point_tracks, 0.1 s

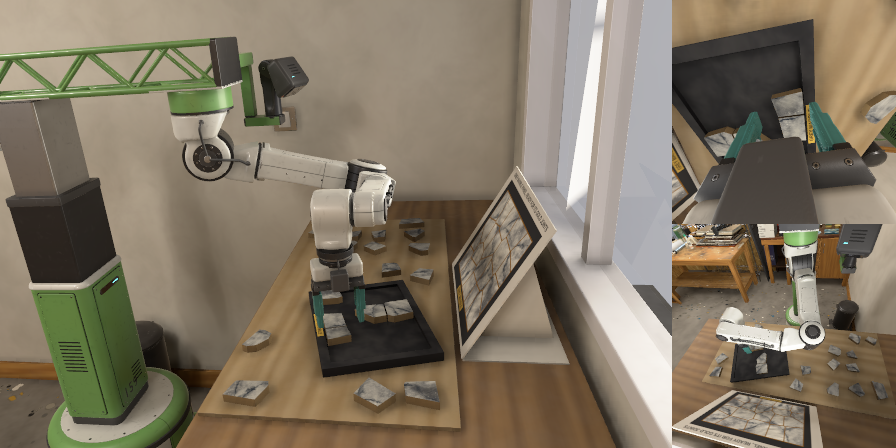R 8 183 1036, 7 93 35, -99 12 -12, 70. Base. Camera 605, -7 -93 -35
0: (334.8, 260.3, 0.995)
1: (361.5, 312.3, 1.042)
2: (316.8, 318.8, 1.031)
base: (0.000, 0.000, 0.000)

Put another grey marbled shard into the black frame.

0: (350.1, 248.8, 1.028)
1: (374.7, 298.5, 1.080)
2: (332.8, 307.0, 1.060)
